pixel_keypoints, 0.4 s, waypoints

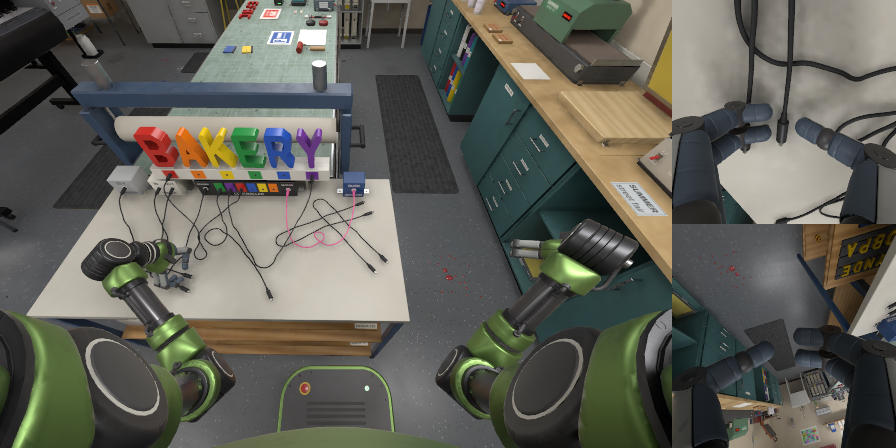R 485 73 662, -11 9 99, -98 -19 -10, 18, tips 0 -18 130, 12 17 130, -12 17 130. L -476 156 792, 6 59 81, 30 -78 55, 21, tips 0 19 129, 12 -19 130, -12 -19 131. Base. Head 0 55. Camera 747, 0 -57 -82

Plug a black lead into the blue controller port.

R731542500691543500676538499t500500500i500501500m500501500 L328549503355569500349583506t500500501i500501500m500501500 B500500500
